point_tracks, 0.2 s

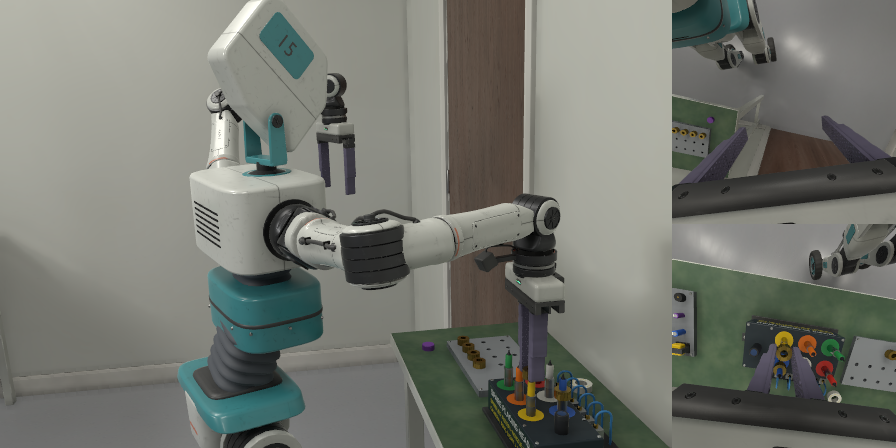R 321 237 1099, 5 97 23, -11 -22 97, 26. L 5 -99 1757, 5 97 23, -45 -18 87, 128. Base. Camera 652, -5 -97 -23
0: (532.1, 298.3, 1.072)
1: (536.5, 373.8, 1.077)
2: (525.3, 361.7, 1.122)
10: (334.3, 139.3, 1.729)
11: (324.3, 181.5, 1.821)
12: (350.2, 189.0, 1.692)
base: (0.000, 0.000, 0.000)

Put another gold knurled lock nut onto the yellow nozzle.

0: (532.3, 301.9, 1.073)
1: (536.0, 376.4, 1.081)
2: (526.3, 365.8, 1.120)
